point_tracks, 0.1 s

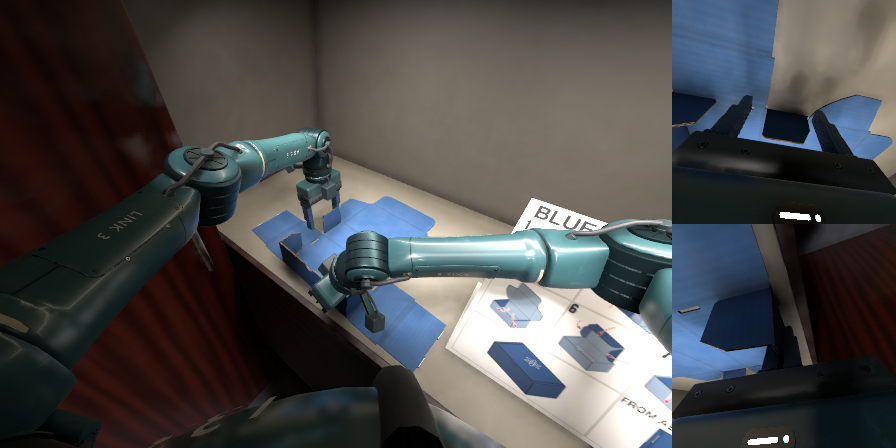R -17 143 543, -29 46 84, -71 49 -51, 3. L -34 -22 718, 8 77 64, 70 -50 51, 84. Base. Head 12 42. Camera 505, 0 -74 -67
0: (345.7, 275.3, 0.442)
1: (330.7, 288.8, 0.549)
2: (322.8, 295.7, 0.537)
10: (317.4, 176.5, 0.641)
11: (336.0, 206.2, 0.744)
12: (308.4, 224.7, 0.691)
base: (0.000, 0.000, 0.000)
head: (0.201, 0.739)

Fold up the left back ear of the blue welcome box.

0: (345.8, 279.8, 0.451)
1: (330.7, 293.7, 0.556)
2: (323.8, 299.7, 0.546)
10: (321.3, 178.9, 0.647)
11: (338.8, 207.5, 0.752)
12: (311.8, 226.0, 0.699)
